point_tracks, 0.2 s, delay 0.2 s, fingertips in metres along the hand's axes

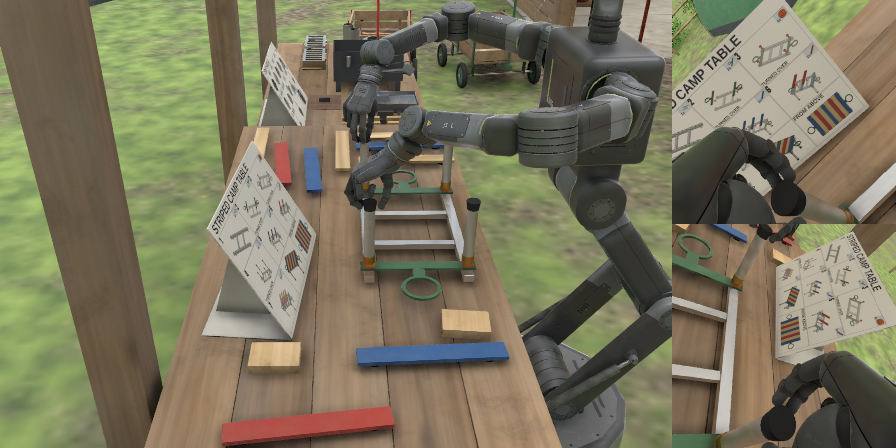R 78 -240 1823, 2 86 52, -47 46 -75, 33, tips 15 23 125, 24 71 125, 6 71 125, -10 41 65, -22 39 59. L 77 -47 1494, 2 86 50, 98 8 -18, 32, tips 15 -23 124, 24 -70 125, 7 -71 125, -10 -40 65, -22 -39 59. Base. Camera 1717, -1 -86 -51
0: (363.9, 91.9, 1.761)
1: (367.9, 130.7, 1.843)
2: (359.3, 137.8, 1.803)
3 thumb: (0.015, 0.023, 0.125)
4 index: (0.024, 0.071, 0.125)
5 middle: (0.006, 0.071, 0.125)
6 ring: (-0.010, 0.041, 0.065)
7 little: (-0.022, 0.039, 0.059)
10: (370.1, 152.5, 1.434)
11: (381.4, 202.9, 1.490)
12: (358.2, 201.1, 1.499)
13 thumb: (0.015, -0.023, 0.124)
14 index: (0.024, -0.070, 0.125)
15 middle: (0.007, -0.071, 0.125)
16 ring: (-0.010, -0.040, 0.065)
17 little: (-0.022, -0.039, 0.059)
base: (0.000, 0.000, 0.000)

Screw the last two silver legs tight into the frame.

0: (364.3, 92.2, 1.762)
1: (360.8, 131.0, 1.845)
2: (367.4, 138.4, 1.801)
7 little: (-0.021, 0.039, 0.060)
10: (369.9, 152.2, 1.434)
11: (378.6, 198.4, 1.507)
12: (359.9, 205.0, 1.482)
13 thumb: (0.015, -0.024, 0.124)
17 little: (-0.021, -0.039, 0.059)
